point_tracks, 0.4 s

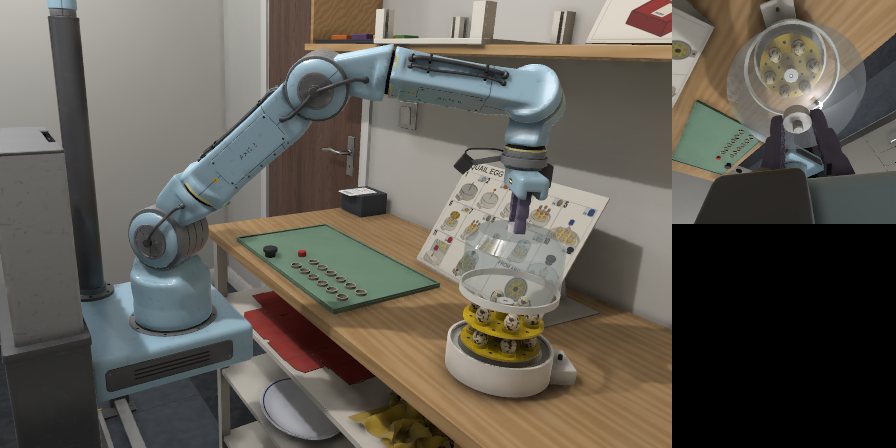R 291 -6 875, -4 95 30, -8 30 -95, 27. Base. Camera 514, 4 -95 -30
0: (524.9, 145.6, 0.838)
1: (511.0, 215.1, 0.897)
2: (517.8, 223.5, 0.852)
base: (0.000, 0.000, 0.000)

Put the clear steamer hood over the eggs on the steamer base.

0: (521.2, 162.7, 0.846)
1: (508.4, 231.4, 0.900)
2: (513.6, 238.6, 0.865)
